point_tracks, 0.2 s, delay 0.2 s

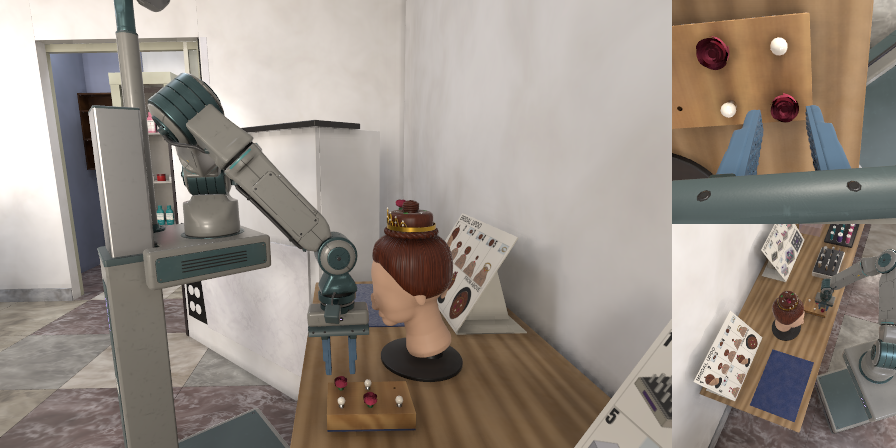R 9 273 721, 5 98 17, -100 4 1, 34. Camera 1183, -2 -98 -18
0: (336.7, 306.1, 0.701)
1: (353.5, 364.8, 0.721)
2: (325.5, 365.9, 0.721)

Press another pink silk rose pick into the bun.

0: (336.7, 313.8, 0.703)
1: (354.2, 372.1, 0.723)
2: (324.7, 373.2, 0.724)
